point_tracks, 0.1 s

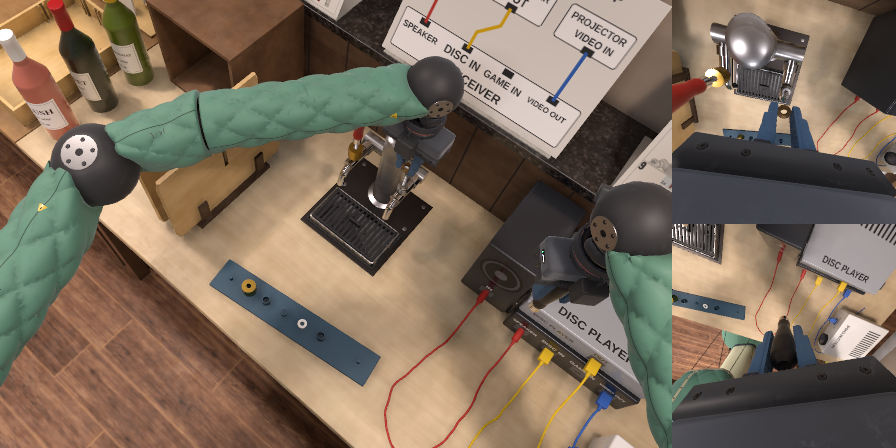R 300 95 738, -6 46 89, 99 12 1, 26. L 130 -108 971, -7 45 89, 76 60 -25, 18. Base. Camera 1073, 6 -45 -89
0: (594.2, 256.7, 0.631)
1: (534.9, 289.2, 0.738)
2: (568.1, 293.3, 0.738)
10: (420.3, 123.3, 0.865)
11: (414.9, 169.9, 0.967)
12: (398.3, 158.0, 0.976)
base: (0.000, 0.000, 0.000)

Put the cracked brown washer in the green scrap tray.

0: (594.1, 256.5, 0.631)
1: (544.1, 290.2, 0.738)
2: (558.7, 292.0, 0.738)
10: (404.0, 120.5, 0.846)
11: (399.1, 167.6, 0.949)
12: (384.5, 157.0, 0.957)
